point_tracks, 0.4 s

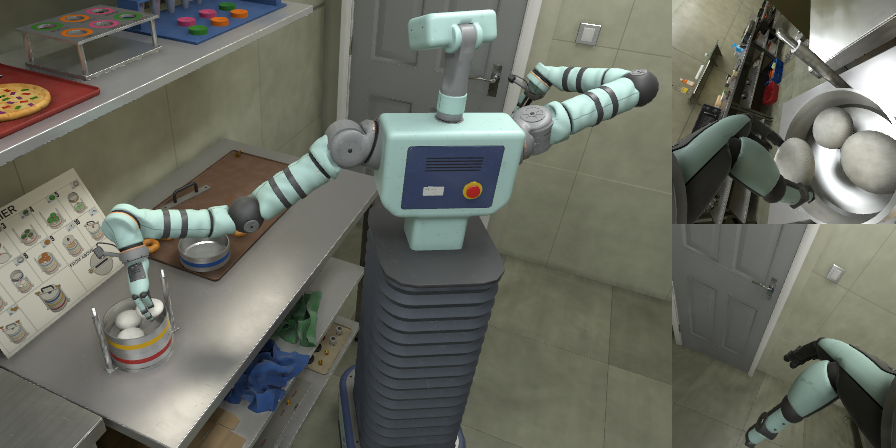R 600 -371 1817, -32 65 69, 56 -46 69, 81, tips 13 -10 103, 18 89 104, 3 90 105. L -429 193 1260, 15 77 62, -33 -55 77, 37, tips 13 -4 105, 13 -70 105, 6 -38 53. Base. Camera 1884, 4 -82 -57
0: (536.9, 81.0, 1.734)
1: (511.0, 115.9, 1.782)
2: (521.0, 106.3, 1.851)
3: (0.013, -0.010, 0.103)
4: (0.018, 0.089, 0.104)
5: (0.003, 0.090, 0.105)
10: (128.2, 269.6, 1.186)
11: (147.6, 298.8, 1.282)
12: (149.3, 315.4, 1.238)
13: (0.013, -0.004, 0.105)
14: (0.013, -0.070, 0.105)
15: (0.006, -0.038, 0.053)
base: (0.000, 0.000, 0.000)

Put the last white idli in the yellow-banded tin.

0: (537.0, 81.0, 1.734)
1: (511.0, 115.9, 1.782)
2: (521.0, 106.3, 1.851)
10: (131.4, 282.4, 1.207)
11: (150.7, 312.1, 1.298)
12: (152.1, 324.3, 1.266)
13: (0.014, -0.016, 0.105)
14: (0.014, -0.060, 0.105)
15: (0.006, -0.038, 0.052)
